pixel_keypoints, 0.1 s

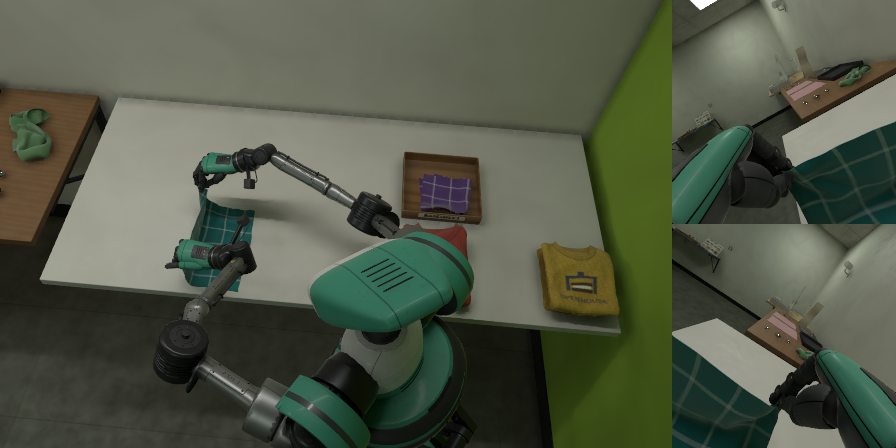R -378 -106 1677, -48 55 69, -88 -34 -34, 0, tips 15 53 121, 24 50 126, 8 56 129, -13 47 122, -28 49 110. L -396 87 1542, -43 28 85, 88 34 33, 0, tips 16 -49 122, 22 -56 127, 5 -39 121, -12 -47 122, -27 -85 110. Base. Camera 2262, 2 -57 -82

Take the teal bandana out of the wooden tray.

R392410506378448504372445504t506530481i494475488m497481490r500500500l500500500 L371536506361553505354550504t504470481i496529487m500503498r500499500 B500500500
